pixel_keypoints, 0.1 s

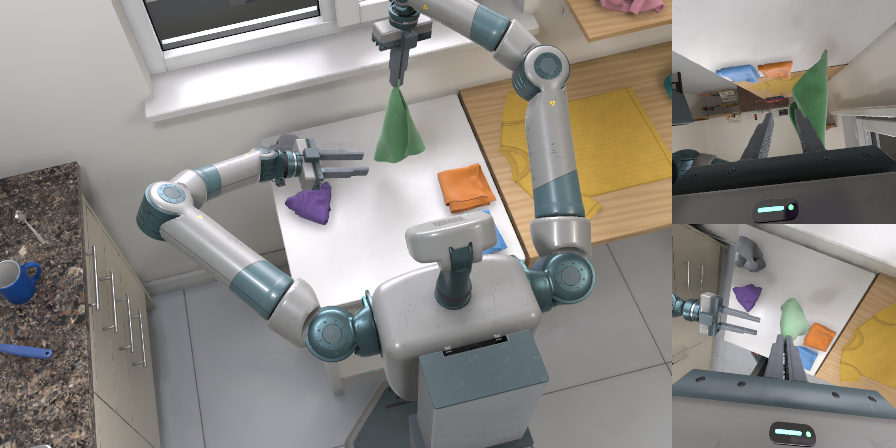R 144 -345 1790, -3 63 78, 91 -30 28, 3. L 63 -154 1906, 94 -4 33, -22 -82 53, 40. Base. Camera 2536, -8 -52 -85

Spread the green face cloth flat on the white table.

R564222500554287499564281500 L479409500 B500500500
